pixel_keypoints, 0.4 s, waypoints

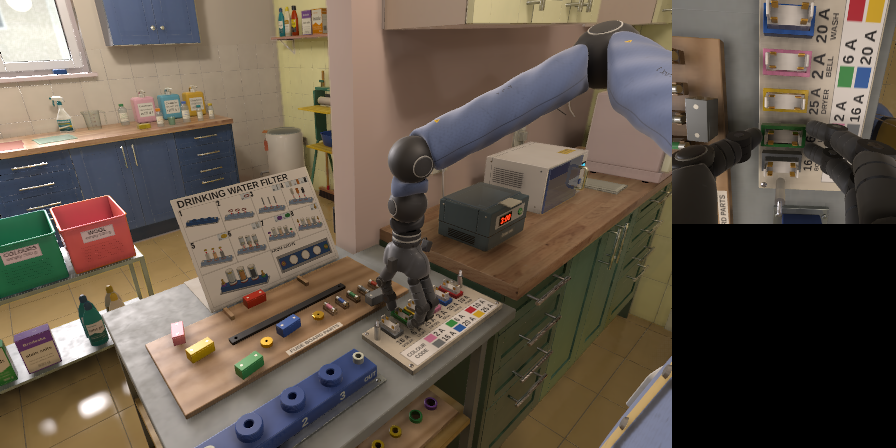R 156 199 917, 4 91 41, 63 30 -72, 52, tips 0 -38 177, 15 36 178, -15 36 178. Base. Camera 596, -4 -91 -41

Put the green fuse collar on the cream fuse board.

R568567505557625499576643511t500505499i500496499m500496500 B500500500
